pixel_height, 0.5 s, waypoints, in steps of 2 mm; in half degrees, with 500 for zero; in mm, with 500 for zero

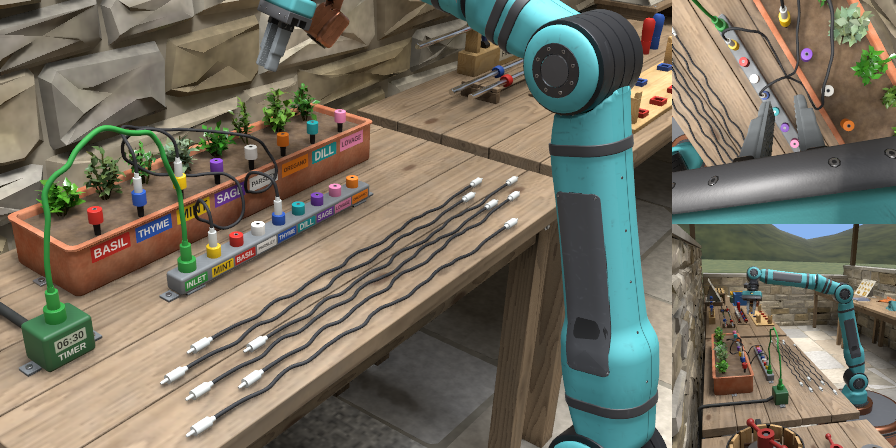R -114 418 1413, -34 92 -21, -50 1 86, 22. Camera 1527, 0 46 89, 100 -1 0

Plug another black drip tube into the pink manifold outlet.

R355050556525487462500
